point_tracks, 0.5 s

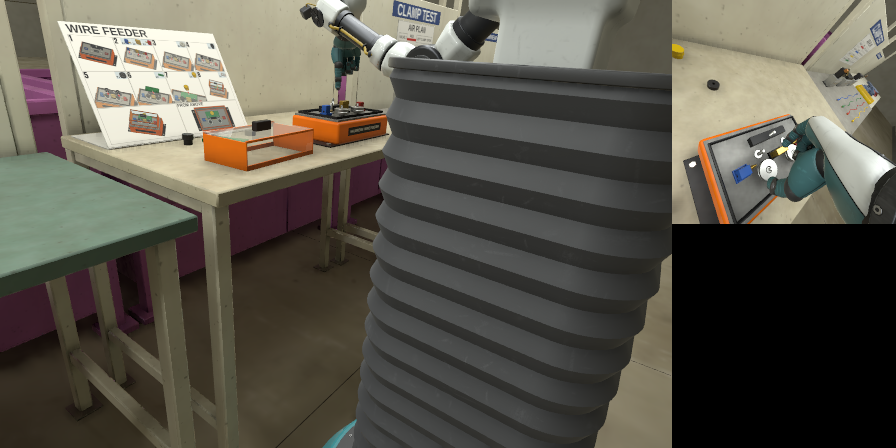R 7 -392 1162, -5 92 39, 4 -38 92, 33, tips 15 14 124, 15 79 125, 6 43 74, -10 41 66, -21 39 60. Base. Camera 1089, 6 -92 -38
0: (340.0, 35.9, 1.116)
1: (337.2, 83.6, 1.138)
2: (337.9, 82.2, 1.186)
3: (0.015, 0.014, 0.124)
4: (0.015, 0.079, 0.125)
5: (0.006, 0.043, 0.074)
6: (-0.010, 0.041, 0.066)
7: (-0.021, 0.039, 0.060)
base: (0.000, 0.000, 0.000)

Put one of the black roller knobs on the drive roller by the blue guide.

0: (326.0, 34.7, 1.080)
1: (326.8, 84.1, 1.103)
2: (320.9, 82.4, 1.149)
3: (0.016, 0.014, 0.124)
4: (0.015, 0.080, 0.125)
